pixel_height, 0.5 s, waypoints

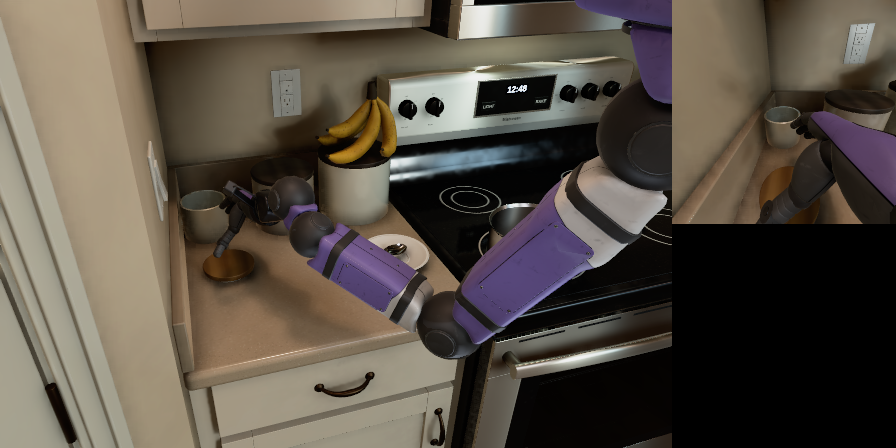R -233 512 869, -67 74 3, -9 -12 99, 93, tips 15 -28 112, 21 119 109, 4 121 113, -13 121 109, -29 114 89. Base. Camera 606, 0 50 87, 100 0 0

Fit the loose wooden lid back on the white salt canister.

R220248048500500500500t500506504i500496502m500496503r500495504l500498502 B500500500
